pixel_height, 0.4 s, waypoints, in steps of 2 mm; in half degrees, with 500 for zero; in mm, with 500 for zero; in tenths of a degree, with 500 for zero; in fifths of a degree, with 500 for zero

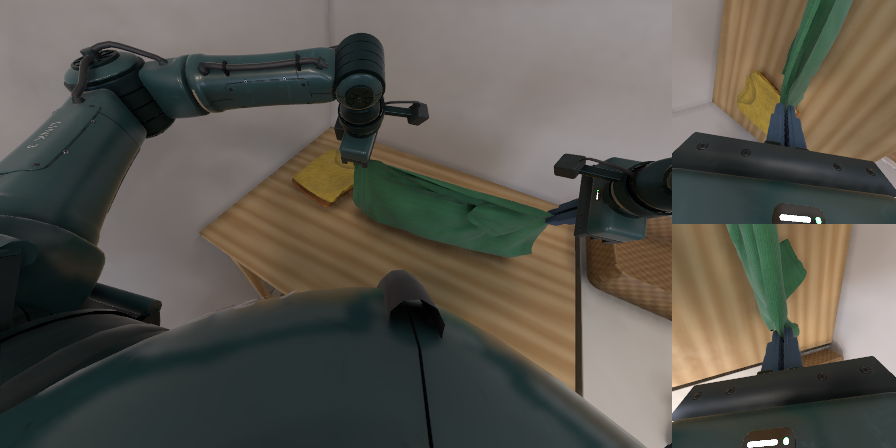R 409 322 263, 14 90 42, 30 -45 84, 4. L 60 293 399, 15 89 42, -29 45 -85, 3. Base. Head 14 53. Camera 1280, 0 79 61, 100 0 0

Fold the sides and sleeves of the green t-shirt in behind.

R570181502517500495496 L369125519517500494498 B500500500
